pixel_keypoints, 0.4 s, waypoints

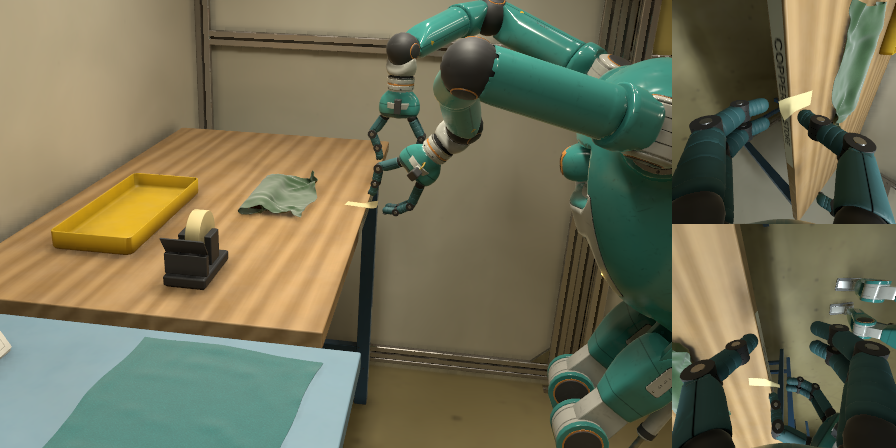R 137 -158 1620, -3 94 35, 98 10 -17, 56, tips 0 -37 146, 12 36 147, -12 36 147. L 97 -54 1499, -66 59 46, -68 -74 -2, 30, tips 0 23 144, 12 -24 146, -12 -24 146. Base. Camera 1364, 3 -93 -36

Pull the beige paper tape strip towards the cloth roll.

R562317500540393500576397499t500499500i500500500m500500500 L577414506529451506547482506t500504501i500498501m500498501 B501500500
